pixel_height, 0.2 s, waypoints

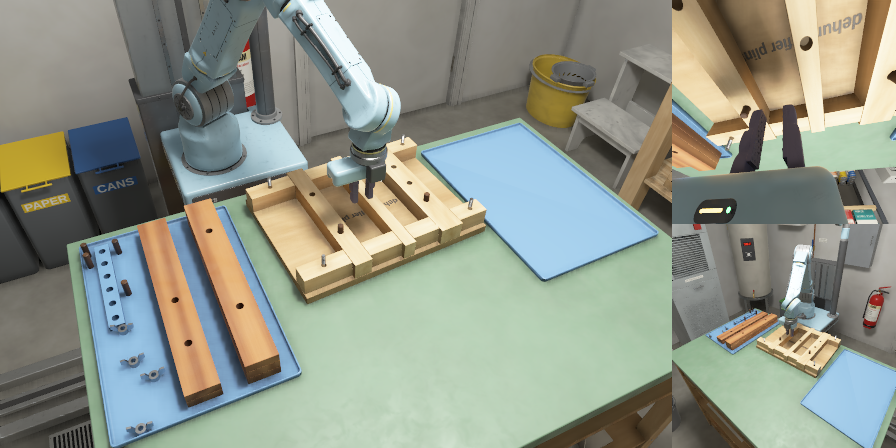R 62 702 821, 0 100 0, 91 0 41, 21. Base. Camera 821, 0 69 72, 100 0 0

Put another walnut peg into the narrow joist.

R314202118500500500500 B500500500
